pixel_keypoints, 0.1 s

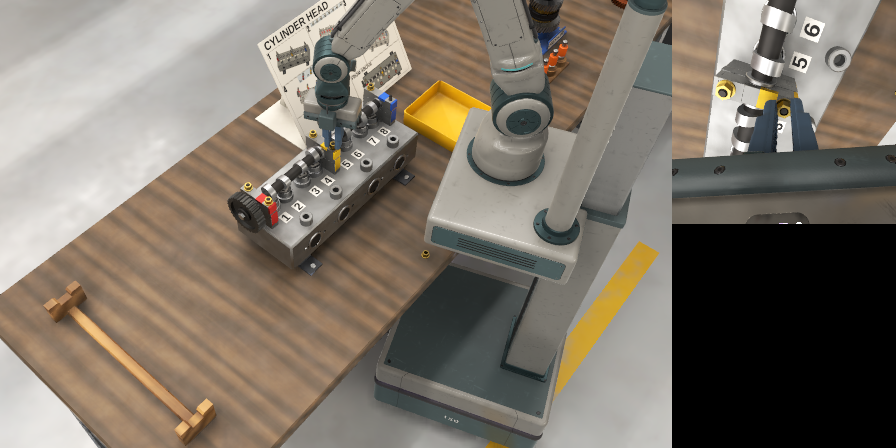R -6 -176 1525, 1 60 80, 95 24 -19, 12. Base. Camera 1312, 0 -61 -80

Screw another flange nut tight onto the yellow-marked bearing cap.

R497314500493371501501381498 B500500500
